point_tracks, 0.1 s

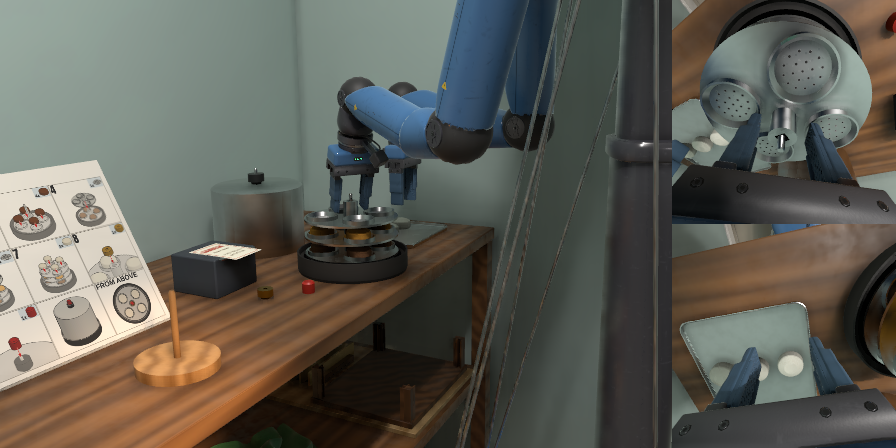R 156 -62 1553, 3 98 22, -52 20 -83, 57. L 28 -42 1373, -6 88 46, -94 10 -33, 52. Base. Camera 398, -4 -97 -22
0: (402.1, 144.1, 1.527)
1: (409.9, 193.4, 1.585)
2: (395.3, 199.1, 1.521)
10: (353.2, 147.2, 1.318)
11: (331.9, 204.0, 1.361)
12: (365.1, 200.6, 1.385)
base: (0.000, 0.000, 0.000)

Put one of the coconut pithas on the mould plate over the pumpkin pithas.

0: (400.0, 145.6, 1.538)
1: (407.8, 194.5, 1.596)
2: (393.3, 200.2, 1.531)
10: (353.0, 141.2, 1.314)
11: (331.7, 198.4, 1.358)
12: (365.0, 195.1, 1.381)
